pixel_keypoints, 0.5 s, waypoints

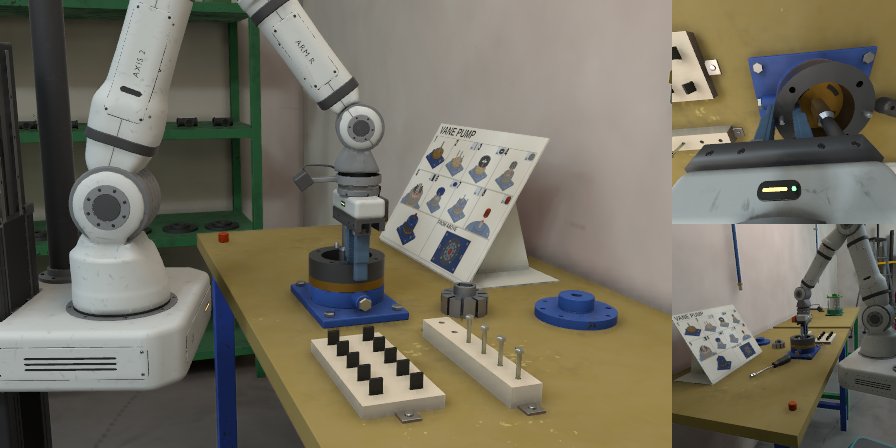R 33 72 1107, -1 98 22, -31 -21 93, 23. Base. Camera 368, 0 -98 -20

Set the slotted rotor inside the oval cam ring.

R520447499525567494513553505 B500500500
